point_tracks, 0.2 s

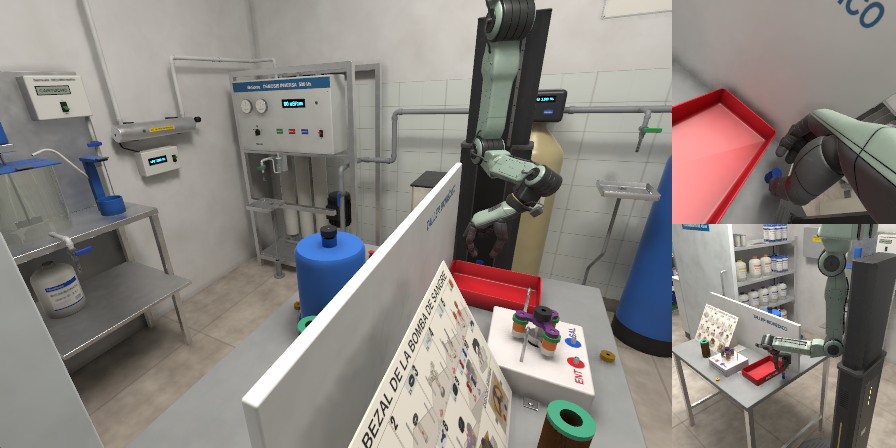R 460 86 1030, 5 92 38, -90 -12 42, 32, tips 19 31 149, 31 82 150, 8 82 149, -13 48 79. Base. Camera 576, -5 -92 -38
0: (487.5, 214.6, 0.984)
1: (492.0, 251.8, 1.019)
2: (473.8, 249.2, 1.041)
3: (0.019, 0.031, 0.149)
4: (0.031, 0.082, 0.150)
5: (0.008, 0.082, 0.149)
6: (-0.013, 0.048, 0.079)
base: (0.000, 0.000, 0.000)

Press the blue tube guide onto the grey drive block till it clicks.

0: (485.5, 218.0, 1.002)
1: (489.5, 254.6, 1.037)
2: (471.9, 251.6, 1.060)
4: (0.031, 0.081, 0.150)
